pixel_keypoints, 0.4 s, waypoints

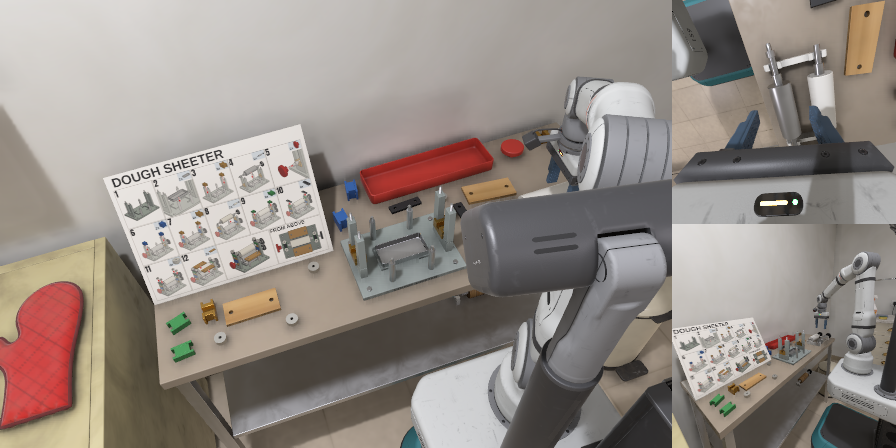R 460 -69 1043, 10 65 75, -14 -74 66, 66. Base. Camera 1697, -10 -65 -75

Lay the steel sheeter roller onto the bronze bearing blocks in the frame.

R752409546750491544726451541
